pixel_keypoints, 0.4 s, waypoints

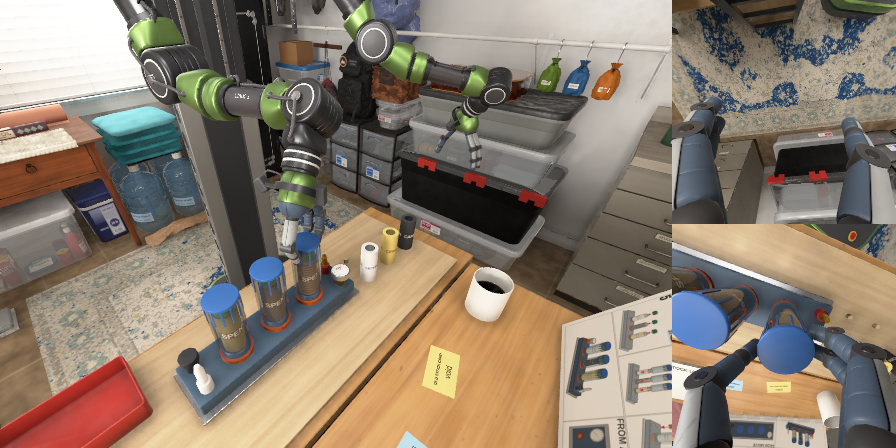R -58 41 562, 1 80 59, 34 -56 75, 47, tips 0 -32 144, 12 32 146, -12 33 147. L 392 -221 1002, 0 81 59, -55 -49 68, 126, tips 0 75 145, 12 -74 147, -12 -74 147. Base. Camera 1383, -1 -81 -59

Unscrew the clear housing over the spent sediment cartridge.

R463446502475543514462520487t500521495i500481496m500481496 L627342500 B500500500
